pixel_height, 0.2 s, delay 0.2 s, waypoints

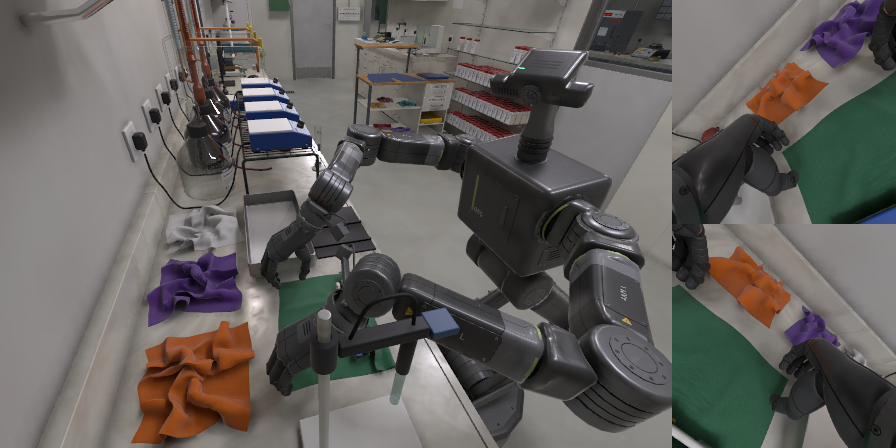R -91 512 515, 3 100 1, -94 3 -35, 40, tips 14 19 124, 21 75 125, 4 75 125, -13 75 122, -27 77 110. L -43 511 306, 3 100 1, 98 -3 18, 41, tips 15 -19 124, 21 -74 125, 4 -74 125, -13 -75 122, -27 -77 110. Base. Camera 547, 1 57 82, 100 -2 0

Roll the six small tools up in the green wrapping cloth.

R286282025499500502501t500500500i500500500m500500500r500500500l500499500 L300370025500500502501t500500500i500501500m500501500r500501500l500501500 B500500500
